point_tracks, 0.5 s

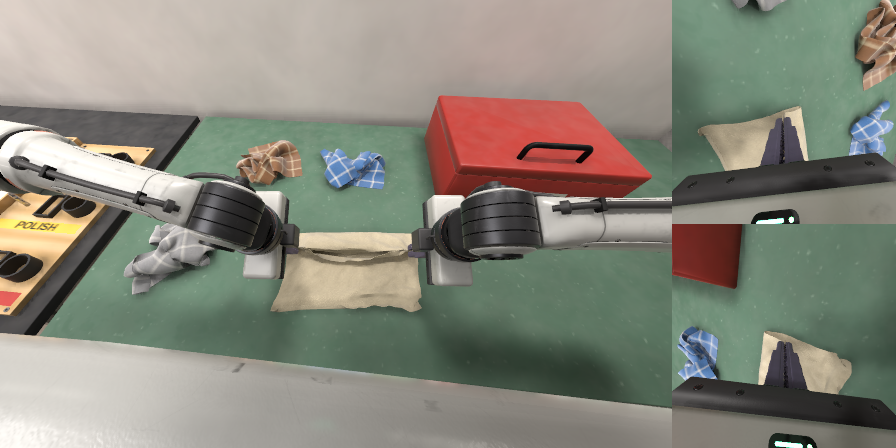R 165 56 489, 1 22 98, -2 98 -22, 3. L -94 50 499, 7 22 97, 3 -97 22, 3. Base. Head 6 54. Camera 1269, 0 -58 -81
0: (438.5, 241.8, 0.372)
1: (413.9, 244.3, 0.492)
2: (414.5, 255.2, 0.487)
10: (271.7, 236.9, 0.382)
11: (291.1, 241.0, 0.501)
12: (290.4, 251.8, 0.496)
base: (0.000, 0.000, 0.000)
head: (0.101, 0.949)

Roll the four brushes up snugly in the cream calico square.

0: (436.8, 250.3, 0.379)
1: (412.9, 249.0, 0.499)
2: (413.4, 260.4, 0.495)
10: (272.6, 245.1, 0.387)
11: (291.8, 245.0, 0.507)
12: (291.1, 257.1, 0.502)
